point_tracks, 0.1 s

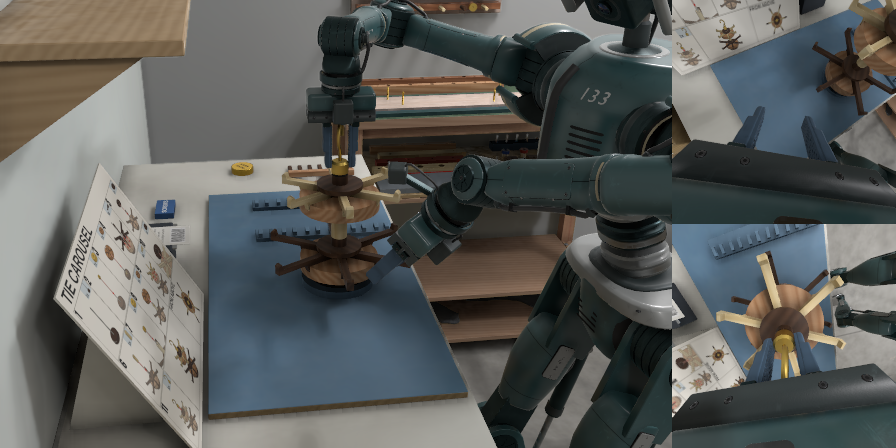R 7 -110 1366, -1 89 45, 99 -4 10, 29. L 74 59 1147, -53 54 66, 56 -36 75, 52. Base. Camera 756, 1 -90 -44
0: (339.8, 89.7, 1.312)
1: (324.7, 158.5, 1.364)
2: (353.2, 157.6, 1.368)
10: (438.1, 218.8, 1.068)
11: (399.3, 254.4, 1.174)
12: (373.2, 274.5, 1.120)
base: (0.000, 0.000, 0.000)

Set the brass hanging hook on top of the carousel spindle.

0: (340.3, 90.4, 1.312)
1: (315.9, 157.4, 1.370)
2: (363.1, 159.9, 1.362)
10: (438.0, 218.7, 1.068)
11: (399.2, 254.4, 1.174)
12: (373.1, 274.4, 1.120)
